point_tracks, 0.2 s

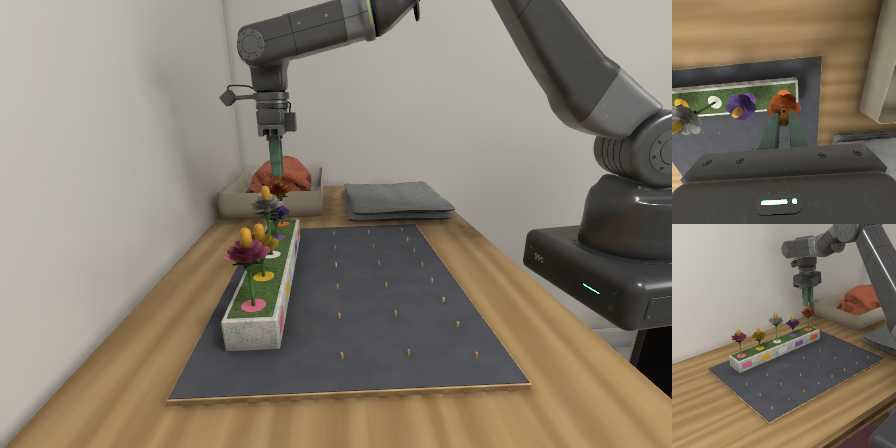R -122 -114 751, 3 95 32, -3 -32 95, 13. Camera 309, -3 -95 -33
0: (271.5, 108.3, 0.712)
1: (275.6, 170.0, 0.735)
2: (277.5, 167.2, 0.767)

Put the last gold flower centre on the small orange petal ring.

0: (271.9, 109.3, 0.713)
1: (276.0, 170.8, 0.738)
2: (277.7, 168.2, 0.766)
